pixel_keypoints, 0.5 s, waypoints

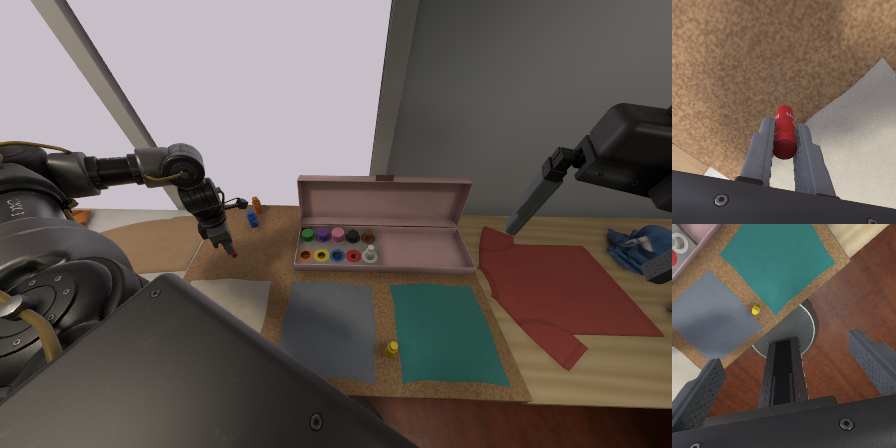R 255 20 231, 0 68 73, 87 37 -34, 110. L -330 72 692, -1 68 73, 48 65 -59, 17. Base. Head 30 47. Camera 1462, 0 -68 -73

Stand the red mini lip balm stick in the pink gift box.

R879355497 L449489514457534516454525508 B500500500 E500501
